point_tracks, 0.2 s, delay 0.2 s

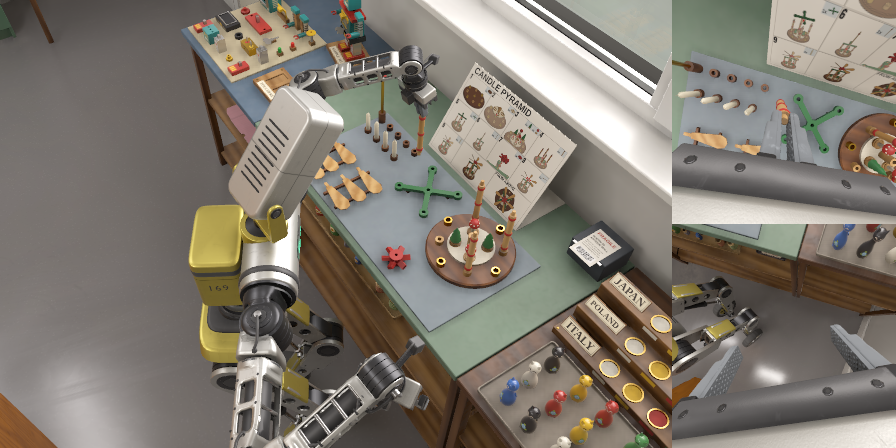R 117 328 1291, 20 35 92, 87 36 -33, 110. L 246 -323 1867, 25 48 84, 57 63 -52, 8. Base. Camera 1508, -4 -62 -78
0: (386.6, 381.5, 1.182)
1: (365.2, 374.8, 1.313)
2: (424.6, 404.2, 1.270)
10: (415.0, 82.1, 1.766)
11: (424.3, 112.5, 1.860)
12: (417.9, 107.2, 1.875)
base: (0.000, 0.000, 0.000)

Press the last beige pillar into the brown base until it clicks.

0: (386.6, 381.6, 1.181)
1: (365.1, 374.8, 1.313)
2: (424.5, 404.3, 1.270)
10: (425.0, 102.5, 1.706)
11: (433.9, 133.8, 1.797)
12: (430.4, 129.2, 1.809)
